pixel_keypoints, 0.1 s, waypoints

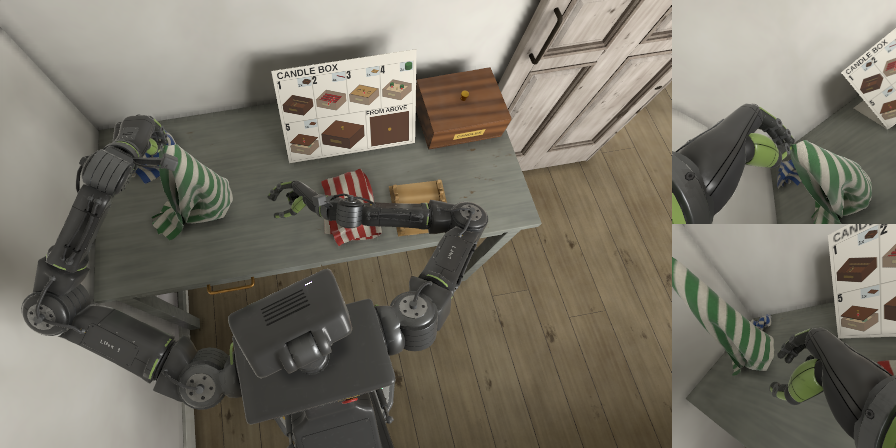R -164 -51 1176, -85 38 36, -25 -90 36, 40, tips 15 19 125, 24 74 126, 6 74 125, -10 40 66, -22 40 59. L -395 -180 960, 0 8 100, 6 100 -8, 0, tips 16 -46 122, 24 -53 125, 6 -50 123, -10 -43 56, -22 -42 51. Base. Camera 2052, -2 -36 -93

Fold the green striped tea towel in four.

R476444500442487499437455501t500500500i500500500m500500500r500500500l500500500 L299355500t501486494i498510496m499504498r500500500l501501500 B500500500
